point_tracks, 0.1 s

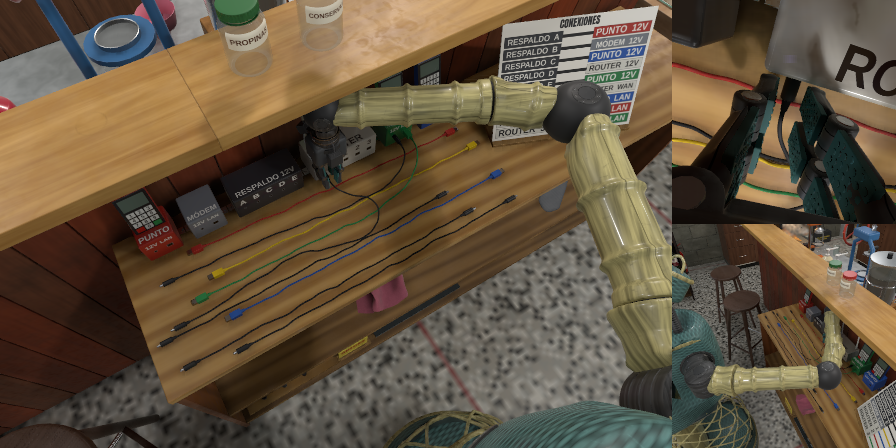R -18 -122 1095, 3 48 88, 86 -46 21, 21. Base. Camera 958, -3 -48 -88
0: (325.0, 143.3, 0.990)
1: (320.6, 177.5, 1.091)
2: (334.7, 170.4, 1.100)
base: (0.000, 0.000, 0.000)

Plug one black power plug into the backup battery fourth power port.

0: (328.0, 150.4, 0.968)
1: (323.5, 185.3, 1.068)
2: (337.4, 177.3, 1.078)
